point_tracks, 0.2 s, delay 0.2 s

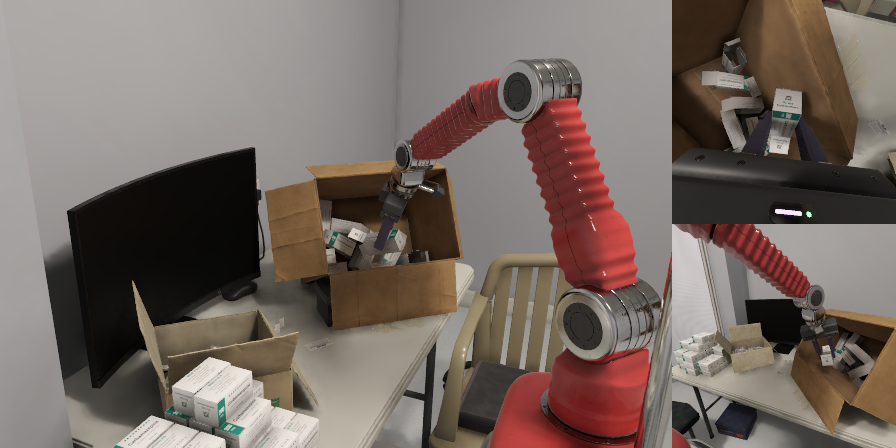R 120 39 1609, -23 72 65, -34 57 -75, 41. Camera 1490, 0 -95 -32
0: (394.8, 203.6, 1.531)
1: (384.6, 231.0, 1.632)
2: (377.9, 244.8, 1.586)

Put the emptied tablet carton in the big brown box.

0: (392.9, 214.3, 1.593)
1: (386.9, 242.5, 1.694)
2: (376.4, 257.9, 1.631)
